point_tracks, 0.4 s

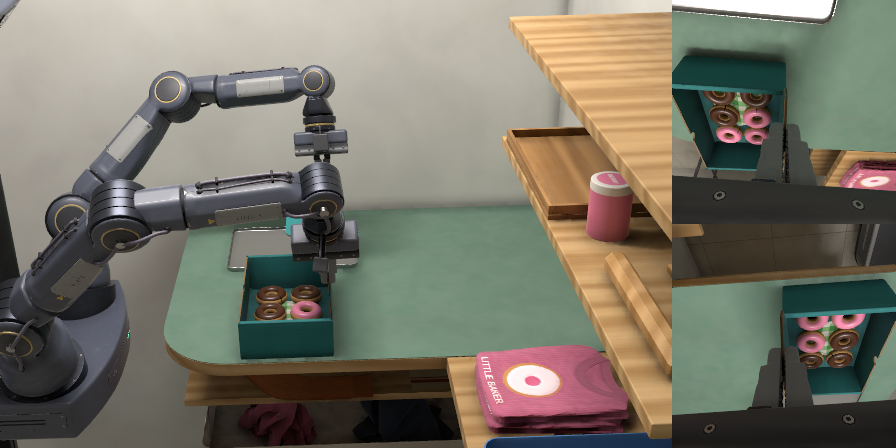R -14 89 1635, 4 63 77, -100 7 0, 2. L -25 -73 1968, 7 100 2, 100 -7 0, 2. Base. Camera 1000, -2 -90 -44
0: (323.3, 230.9, 1.543)
1: (333.4, 273.6, 1.635)
2: (320.7, 274.5, 1.636)
10: (319.3, 131.1, 1.966)
11: (328.6, 187.8, 1.968)
12: (318.0, 188.6, 1.968)
base: (0.000, 0.000, 0.000)

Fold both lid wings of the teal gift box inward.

0: (319.4, 231.9, 1.543)
1: (330.9, 274.1, 1.636)
2: (319.3, 274.5, 1.637)
10: (315.9, 131.3, 1.965)
11: (326.3, 187.8, 1.968)
12: (316.8, 188.8, 1.966)
